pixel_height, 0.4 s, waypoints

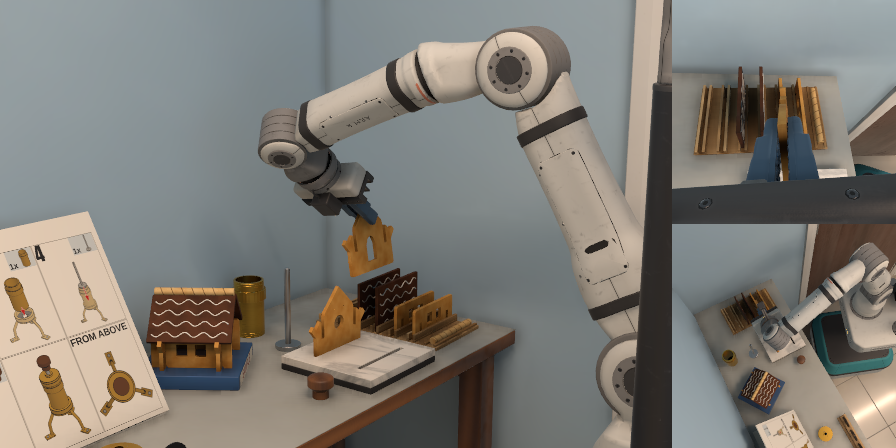R 46 350 1581, 54 63 55, 79 -15 -60, 6. Camera 568, 0 22 97, 100 1 0

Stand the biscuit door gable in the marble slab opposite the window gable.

R367276142490502487501
